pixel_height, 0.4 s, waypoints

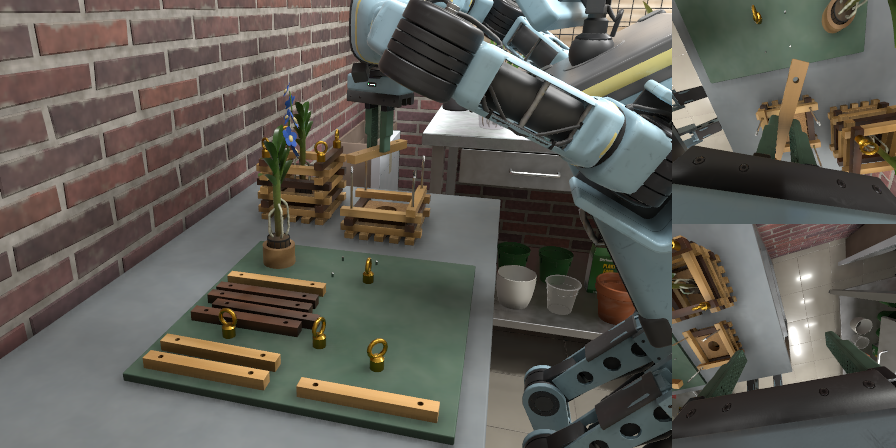R 125 146 1374, 0 100 0, 29 0 96, 110. L 76 235 992, 0 100 -1, -77 0 64, 17. Base. Camera 433, 0 36 93, 100 0 0

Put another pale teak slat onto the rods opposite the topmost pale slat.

R388068287 L365144170500452500483 B500500500
